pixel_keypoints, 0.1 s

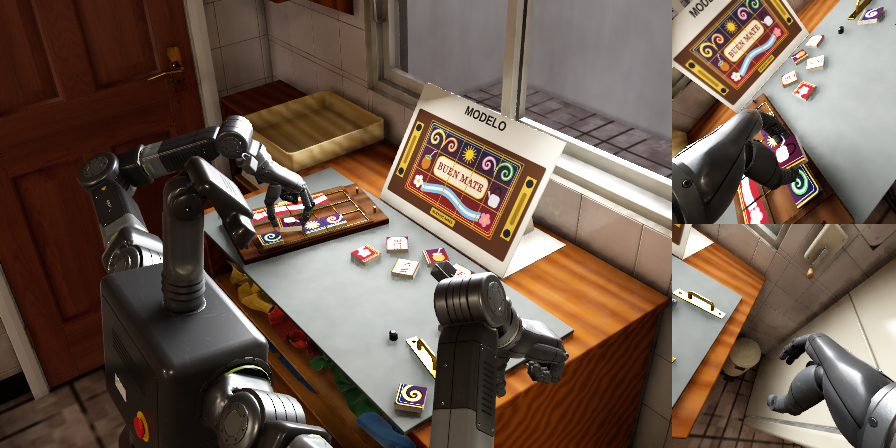R 270 226 1044, 6 83 55, 92 -26 28, 58, tips 15 10 125, 24 83 125, 7 83 126, -10 40 66, -22 39 60. L -103 -8 1580, 1 90 44, -98 10 -19, 43, tips 14 -17 124, 24 -75 126, 6 -76 125, -10 -43 56, -22 -42 51. Base. Camera 1811, -7 -84 -54

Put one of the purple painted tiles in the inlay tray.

R691636500659745499708717500t500500500i500500500m500501500r500500500l500500500 L431410522423488519445484520t501488498i500507499m501507498r500500500l501501501 B500500500
